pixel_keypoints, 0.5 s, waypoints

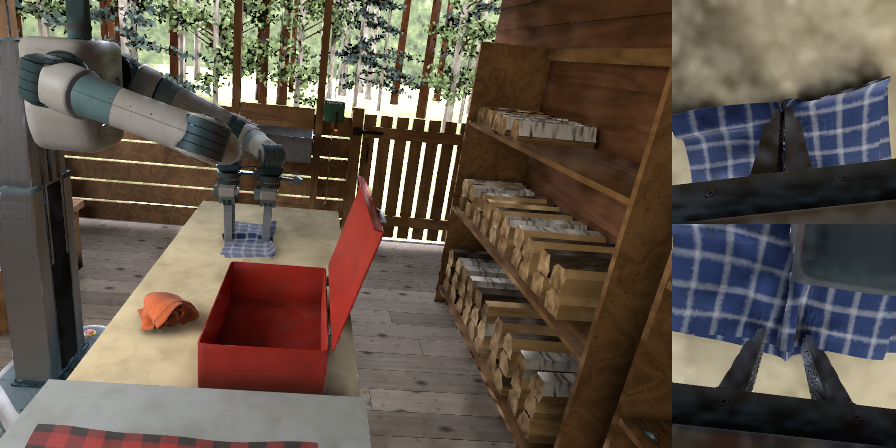R -335 30 1545, -7 94 33, 8 34 -94, 46. L -221 40 1550, -11 94 33, 8 34 -94, 3. Base. Camera 1386, 9 -94 -33

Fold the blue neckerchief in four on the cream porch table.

R392460500394511492392518508 L432464501429521498430515504 B500500500
